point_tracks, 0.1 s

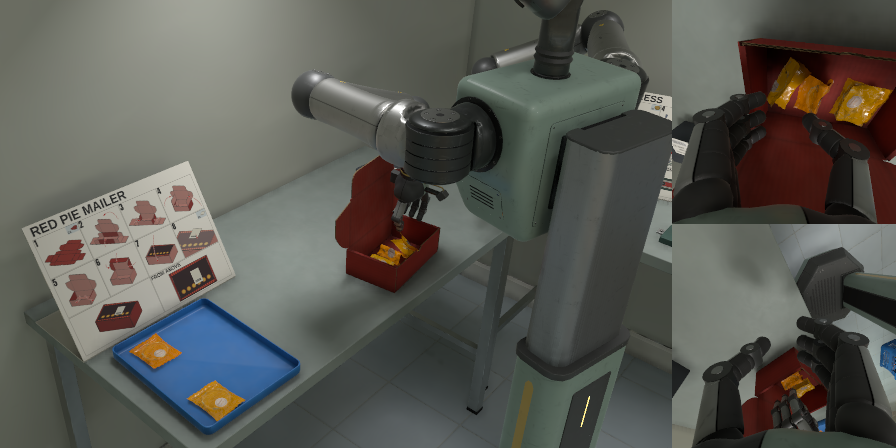R 358 -83 1910, -3 93 37, 40 35 -85, 30, tips 0 -25 145, 23 23 147, 0 23 146, -23 23 147. L 177 -14 1846, -3 72 69, -55 56 -62, 42, tips 0 31 145, 23 -29 147, 0 -29 147, -23 -29 147. Base. Camera 1051, 2 -85 -52
0: (476.8, 146.7, 1.865)
1: (466.8, 188.1, 1.931)
2: (477.4, 194.1, 1.889)
3: (0.000, -0.025, 0.145)
4: (0.023, 0.023, 0.147)
5: (0.000, 0.023, 0.146)
6: (-0.023, 0.023, 0.147)
10: (410.0, 181.2, 1.764)
11: (399.0, 224.4, 1.827)
12: (411.2, 210.7, 1.865)
13: (0.000, 0.031, 0.145)
14: (0.023, -0.029, 0.147)
15: (0.000, -0.029, 0.147)
16: (-0.023, -0.029, 0.147)
base: (0.000, 0.000, 0.000)

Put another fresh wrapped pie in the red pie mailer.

0: (476.8, 146.8, 1.865)
1: (466.8, 188.1, 1.931)
2: (477.5, 194.2, 1.889)
3: (0.000, -0.026, 0.145)
5: (0.000, 0.023, 0.147)
6: (-0.023, 0.022, 0.146)
10: (410.0, 181.3, 1.764)
11: (399.0, 224.5, 1.827)
12: (411.2, 210.8, 1.865)
16: (-0.023, -0.028, 0.146)
